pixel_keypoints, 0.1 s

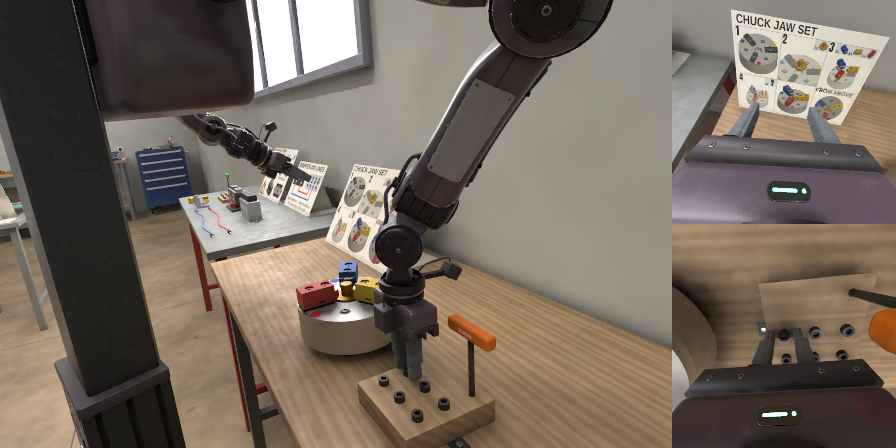R 115 226 667, 11 96 26, 41 20 -89, 27. L -105 -141 1243, 75 37 55, 53 17 -83, 70. Base. Camera 1232, -10 -96 -26

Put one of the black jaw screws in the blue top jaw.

R565608501562699501579721501 L430401500 B500500500
